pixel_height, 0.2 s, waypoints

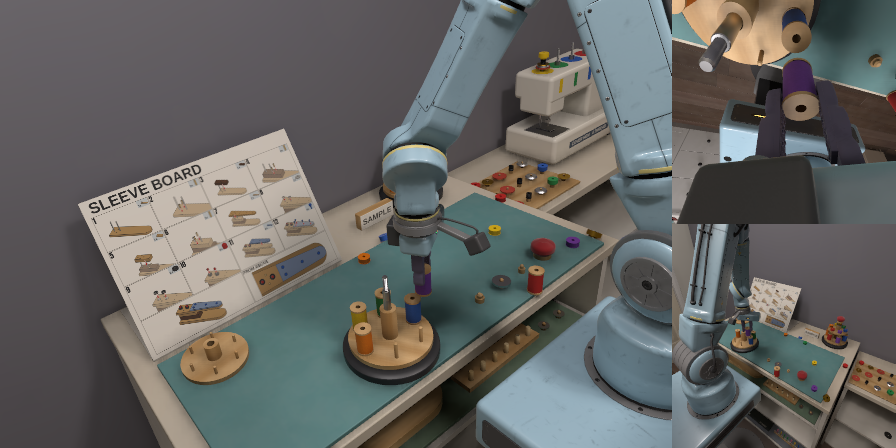R 70 496 657, 0 100 1, 39 -1 92, 24. Camera 645, -6 51 86, 99 12 0

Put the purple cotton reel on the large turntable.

R416296134500500500476
